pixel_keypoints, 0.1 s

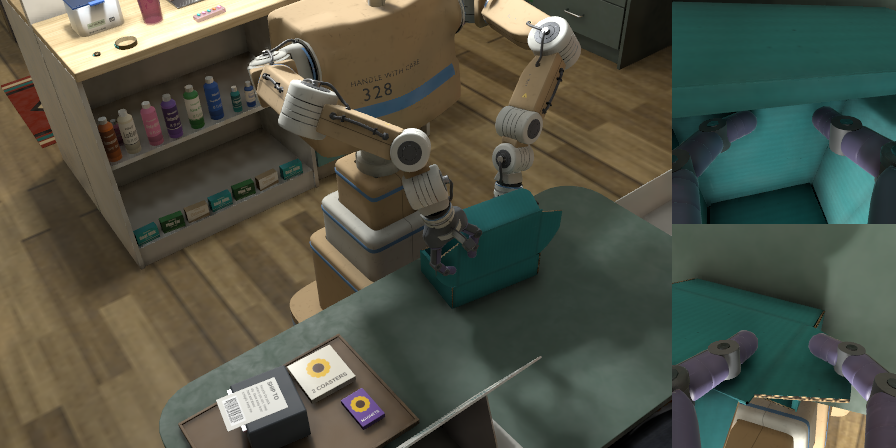R 248 72 1507, 39 58 71, -78 62 -8, 34, tips 0 -26 146, 0 25 147. L 360 81 1692, -7 95 31, 49 31 -82, 37, tips 0 27 146, 0 -26 146. Base. Camera 1196, -9 -77 -64

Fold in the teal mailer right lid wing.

R606500500635538501612566500t500500500i500499500 L666480506672566498646546512i500471503 B500500500
